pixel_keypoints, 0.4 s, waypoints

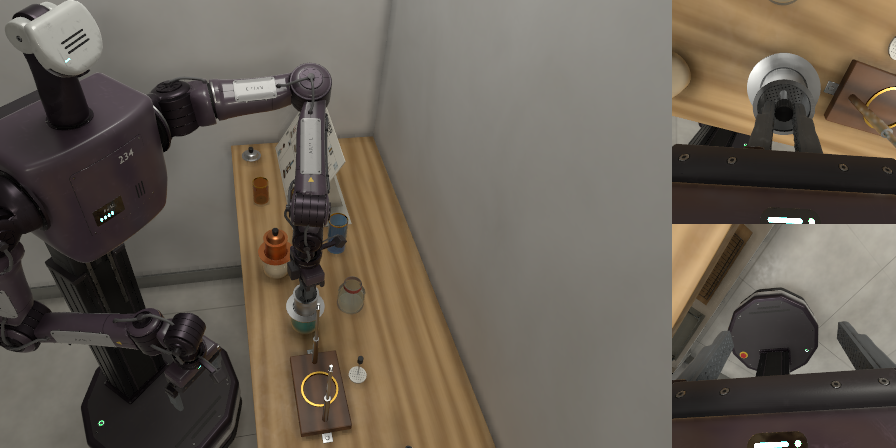R -310 360 1171, -7 69 72, -55 58 -61, 110. L -75 167 1310, -6 70 72, 41 67 -62, 18. Base. Camera 1211, 6 -69 -72

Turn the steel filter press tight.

R355696500 L470552500473610496466586504 B500500500
